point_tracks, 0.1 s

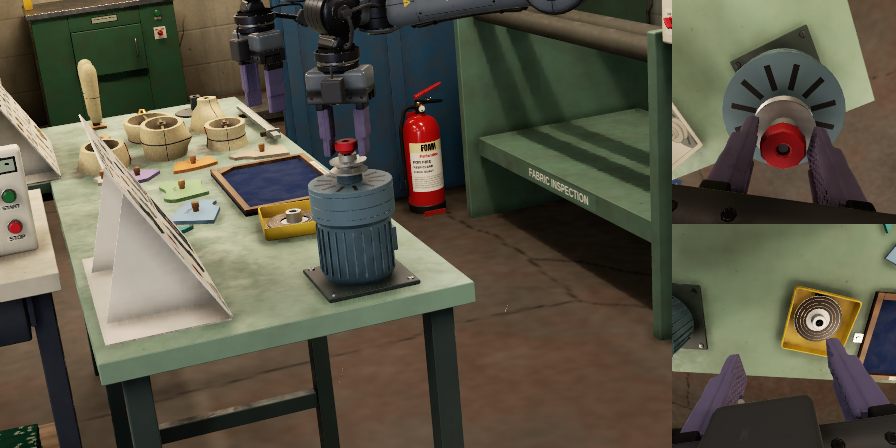R -121 -209 1921, 10 95 31, -53 -21 82, 73. L 17 -119 1724, 10 94 32, 95 0 -32, 44. Base. Camera 644, -11 -94 -31
0: (255.5, 31.0, 1.883)
1: (277.4, 104.3, 1.882)
2: (251.5, 97.6, 1.959)
10: (337.8, 69.0, 1.686)
11: (365.7, 145.6, 1.714)
12: (326.0, 146.3, 1.735)
base: (0.000, 0.000, 0.000)

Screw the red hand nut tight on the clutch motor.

0: (255.2, 30.9, 1.883)
1: (277.1, 104.2, 1.882)
2: (251.2, 97.5, 1.959)
10: (337.4, 69.0, 1.686)
11: (365.8, 143.2, 1.727)
12: (324.7, 148.9, 1.720)
